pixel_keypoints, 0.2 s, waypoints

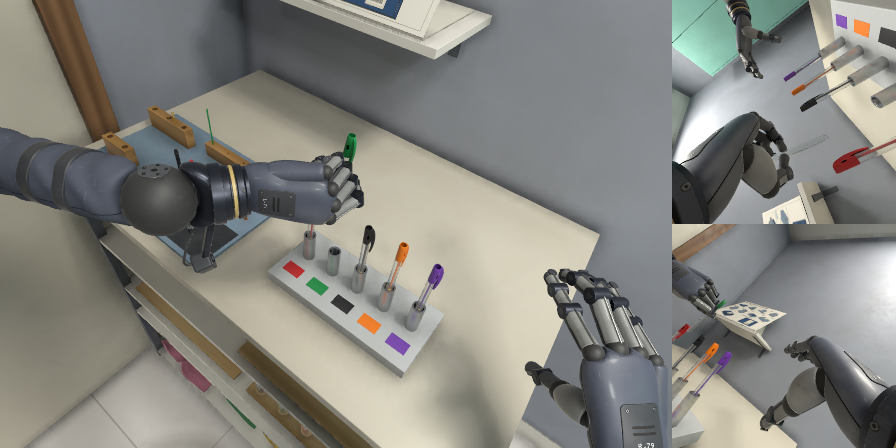R 227 112 433, -10 -37 92, 4 -93 -37, 96, tips 15 -12 123, 21 106 124, 4 106 125, -13 107 122, -28 104 102. L 12 -65 515, 55 -50 67, -83 -43 36, 0, tips 17 -36 106, 19 -54 108, 7 -44 64, -10 -42 58, -22 -41 52. Base. Camera 553, 8 -68 -72

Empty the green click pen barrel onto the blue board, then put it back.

R795787498697717499721582501t500500500i500500500m500500500r500500500l500500500 L450533567500457557515467553t500496498i501504498m500500501r500501501l501502502 B500500500
